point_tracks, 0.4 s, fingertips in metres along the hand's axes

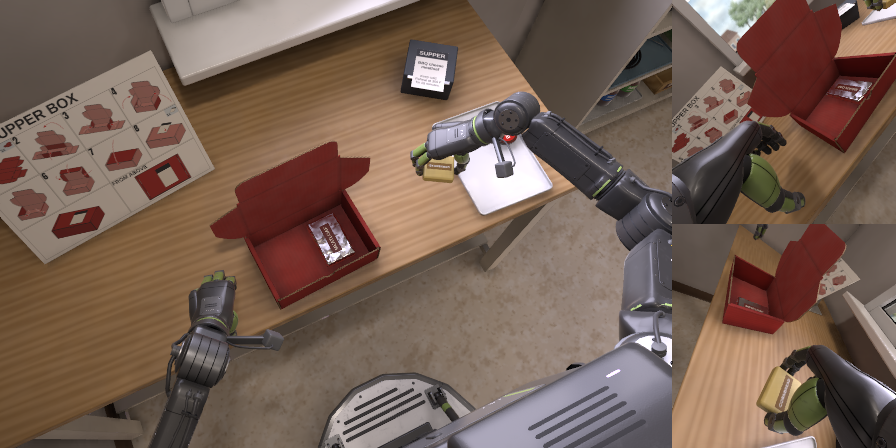R 217 -118 1124, 0 37 93, -100 -7 3, 61, tips 15 8 125, 24 84 126, 6 83 125, -10 42 56, -22 42 51. L -194 159 979, -3 33 95, 12 94 -32, 73, tips 15 -3 124, 21 -90 125, 4 -91 125, -12 -91 122, -27 -91 109. Base. Camera 1885, 1 -38 -92
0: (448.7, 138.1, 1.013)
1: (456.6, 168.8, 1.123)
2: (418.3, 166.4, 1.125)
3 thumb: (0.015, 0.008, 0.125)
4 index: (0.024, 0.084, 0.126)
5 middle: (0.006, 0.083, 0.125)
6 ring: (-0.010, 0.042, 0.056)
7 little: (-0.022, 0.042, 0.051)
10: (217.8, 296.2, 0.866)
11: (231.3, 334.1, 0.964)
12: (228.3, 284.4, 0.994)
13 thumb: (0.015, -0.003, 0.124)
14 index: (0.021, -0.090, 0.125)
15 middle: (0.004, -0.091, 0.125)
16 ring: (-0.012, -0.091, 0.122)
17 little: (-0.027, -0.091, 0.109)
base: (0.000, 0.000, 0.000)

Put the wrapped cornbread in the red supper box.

0: (418.2, 160.6, 0.990)
1: (425.0, 185.9, 1.103)
2: (394.0, 191.8, 1.098)
3 thumb: (0.015, 0.016, 0.124)
4 index: (0.024, 0.080, 0.126)
5 middle: (0.006, 0.080, 0.125)
6 ring: (-0.010, 0.042, 0.057)
7 little: (-0.021, 0.041, 0.051)
10: (217.8, 296.3, 0.866)
11: (231.2, 334.0, 0.965)
12: (228.2, 284.5, 0.994)
16 ring: (-0.012, -0.092, 0.122)
17 little: (-0.028, -0.092, 0.108)
